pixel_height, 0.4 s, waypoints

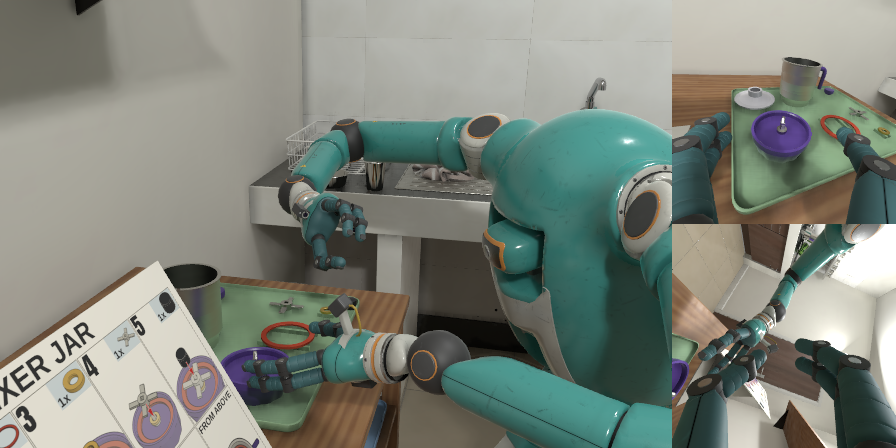R 16 334 900, 36 5 -93, 42 -90 11, 31, tips 0 -28 146, 12 20 147, -12 20 147. L -64 442 776, -78 26 57, 58 -7 81, 118, tips 0 68 146, 12 -67 147, -12 -67 147. Base. Camera 533, 0 32 95, 100 0 0

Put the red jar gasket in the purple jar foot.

R333262155547468538485t500513497i500492498m500492498 L288349090500500500501t500500500i500499500m500499500 B500500500
